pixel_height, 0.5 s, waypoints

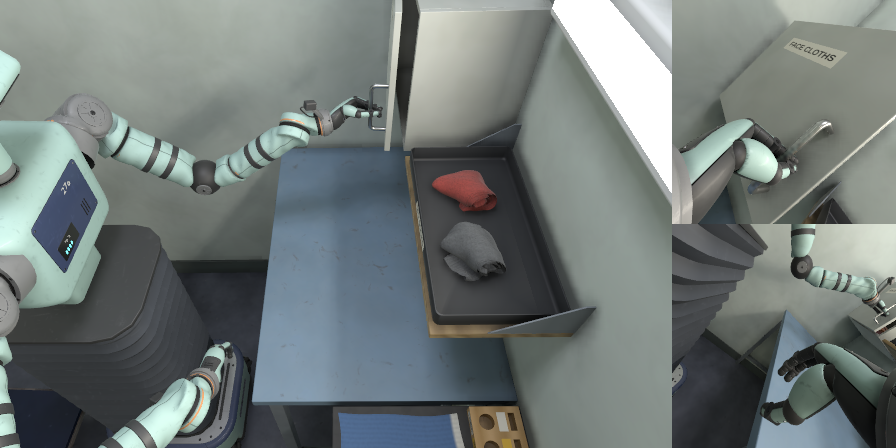R -277 969 389, 4 98 20, 19 -21 96, 40, tips 13 13 104, 17 65 105, 4 66 105. L 83 650 874, 93 -9 -36, -36 0 -93, 0, tips 13 -36 103, 19 -40 105, 3 -38 103. Base. Camera 1072, -2 77 63, 100 2 0

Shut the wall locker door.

R221366102500500500499t500500500i500500500m500500500 L385111421501495501500t504487495i498514494m500502499 B500500500
